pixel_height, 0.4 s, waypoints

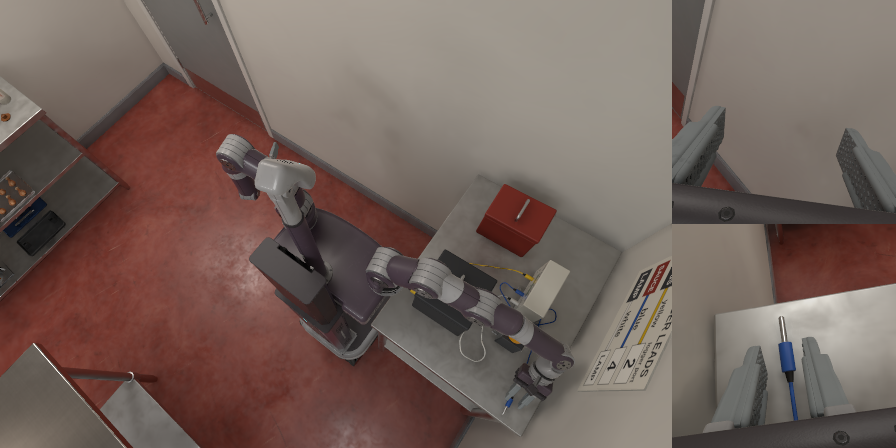R 422 1403 -12, -40 75 -52, -80 -1 60, 32. L -412 1272 887, 10 25 96, 96 -28 -3, 94. Base. Camera 1451, -9 91 40, 99 10 0

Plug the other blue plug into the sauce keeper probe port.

R510400017500500500500 L263148179500500500500 B500500500
